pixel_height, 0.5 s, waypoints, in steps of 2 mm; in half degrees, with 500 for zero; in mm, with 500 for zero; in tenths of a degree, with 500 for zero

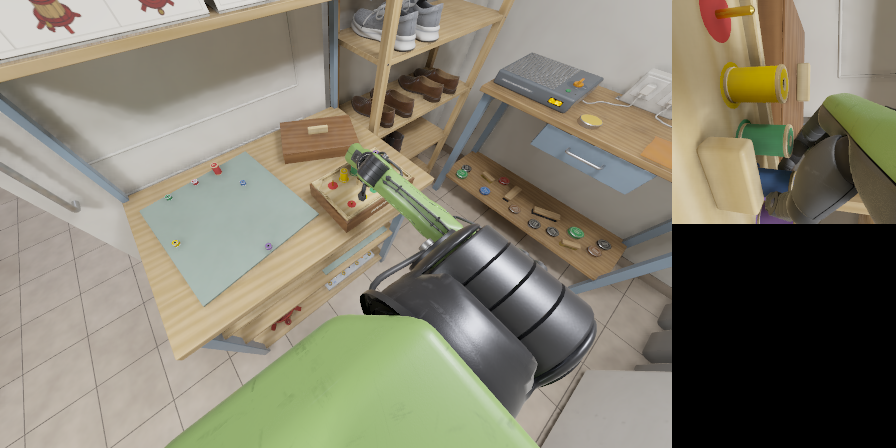R 99 542 590, 46 66 60, -76 -7 65, 10, tips 14 30 124, 15 65 125, 7 45 64, -10 42 57. Base. Camera 1487, 0 85 53, 100 0 0

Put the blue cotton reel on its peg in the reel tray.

R364161472500500500501t500498500i500501500m500500500r500500500 B500500500
